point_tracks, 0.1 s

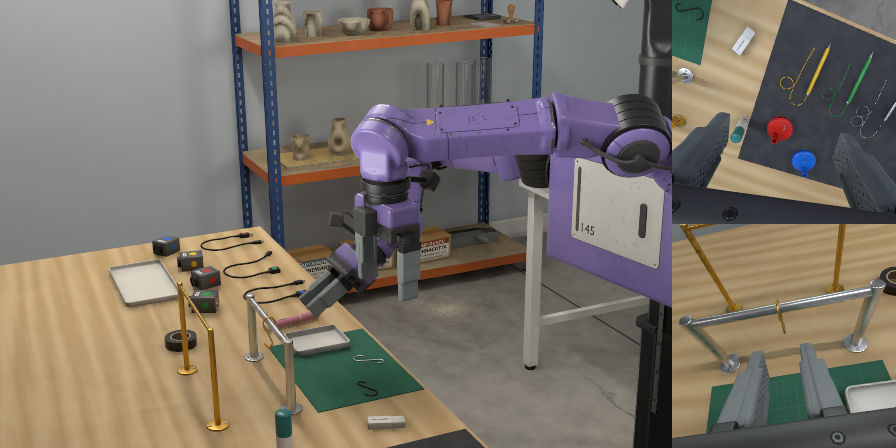R -43 142 1771, -74 66 -10, -37 -28 89, 30. L 74 80 1419, 3 95 32, 51 26 -82, 94. Camera 835, -3 -95 -32
0: (360.4, 257.8, 1.782)
1: (315.8, 307.5, 1.749)
2: (306.1, 297.6, 1.793)
10: (385.1, 199.0, 1.381)
11: (409.1, 291.3, 1.372)
12: (365.1, 267.2, 1.466)

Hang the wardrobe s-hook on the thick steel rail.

0: (365.6, 247.0, 1.780)
1: (321.0, 296.7, 1.746)
2: (311.2, 287.0, 1.791)
10: (384.7, 199.1, 1.381)
11: (408.7, 291.5, 1.372)
12: (364.8, 267.3, 1.466)
